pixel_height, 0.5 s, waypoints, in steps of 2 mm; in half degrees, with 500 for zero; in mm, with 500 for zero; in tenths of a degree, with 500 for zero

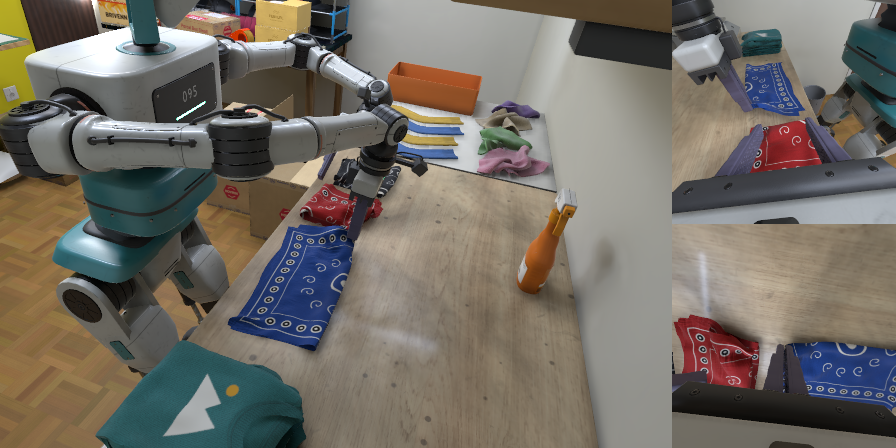R 88 562 760, -12 99 5, -31 1 -95, 3. L 50 515 902, -36 57 -74, -92 -8 39, 76. Base. Camera 1466, 5 58 81, 100 -9 0

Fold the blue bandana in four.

R345211479501502505499 L333182474 B500500500
